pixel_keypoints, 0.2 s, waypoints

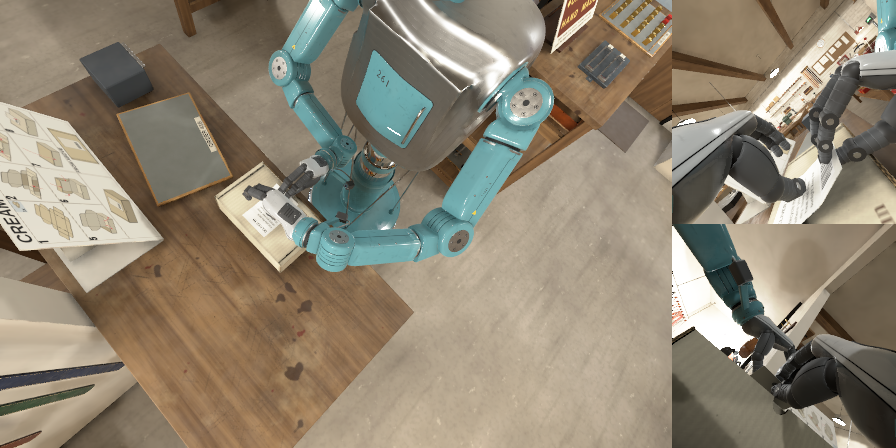R -122 -68 792, -72 69 -4, -6 -13 -99, 0, tips 16 42 124, 22 53 125, 5 52 125. L -172 -47 760, -63 -9 77, 54 67 52, 45, tips 15 -17 124, 21 -77 126, 5 -77 125. Base. Camera 822, 16 -34 -93

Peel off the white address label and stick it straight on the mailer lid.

R485406499450459504448455495t501511496i498492497m500494497 L453473513436484514416452510t500501500i500500501m500500500
